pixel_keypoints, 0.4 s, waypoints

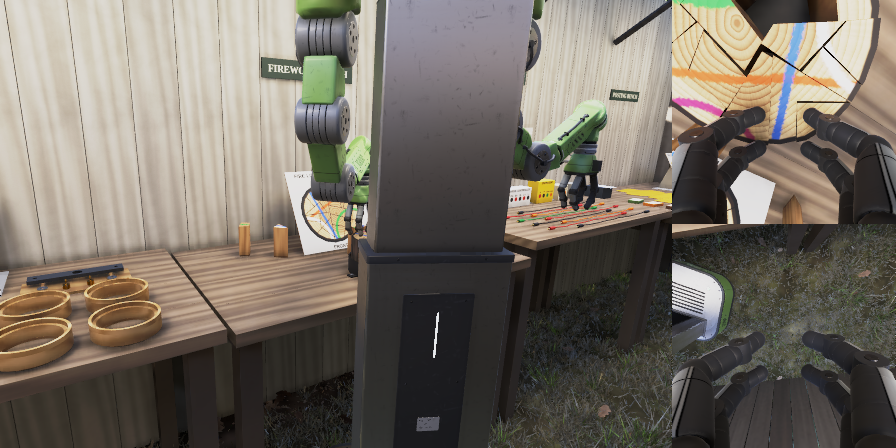R 714 -59 1254, -2 97 24, 89 -9 44, 33, tips 19 -25 147, 18 25 146, -18 25 147, -18 -25 146. L 75 18 1364, -3 97 25, -46 21 -86, 34, tips 19 25 146, 18 -25 147, -18 -25 147, -18 25 147. Base. Camera 484, 2 -97 -25

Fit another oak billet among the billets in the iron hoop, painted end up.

R744409500730470498744468502t500501500i500500500m500500500r500500500 L516437500510495496519489503t500505500i500495500m500495500r500505500 B500500499
